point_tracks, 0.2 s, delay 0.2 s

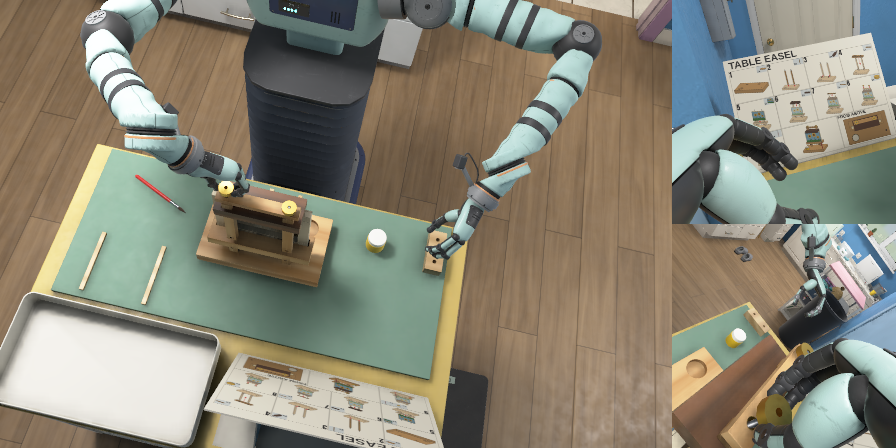R -199 -66 1080, -8 43 90, 99 13 3, 20, tips 13 23 104, 20 55 105, 4 56 105. L 193 31 1201, -68 35 65, 5 -85 52, 34, tips 12 -16 104, 20 -62 105, 6 -63 105. Base. Camera 1312, 9 -40 -91
0: (218.5, 151.2, 0.972)
1: (213.9, 185.2, 1.079)
2: (236.0, 188.1, 1.081)
3: (0.013, 0.023, 0.104)
4: (0.020, 0.055, 0.105)
5: (0.004, 0.056, 0.105)
10: (480.8, 217.0, 1.124)
11: (430.6, 226.7, 1.215)
12: (431.4, 250.1, 1.187)
13: (0.012, -0.016, 0.104)
14: (0.020, -0.062, 0.105)
15: (0.006, -0.063, 0.105)
base: (0.000, 0.000, 0.000)

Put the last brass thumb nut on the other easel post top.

0: (218.2, 153.0, 0.981)
1: (217.6, 188.3, 1.088)
2: (231.6, 190.1, 1.088)
3: (0.014, 0.038, 0.099)
4: (0.019, 0.047, 0.102)
5: (0.005, 0.048, 0.102)
10: (480.6, 216.7, 1.123)
11: (430.4, 226.4, 1.215)
12: (431.2, 250.0, 1.187)
15: (0.005, -0.063, 0.105)
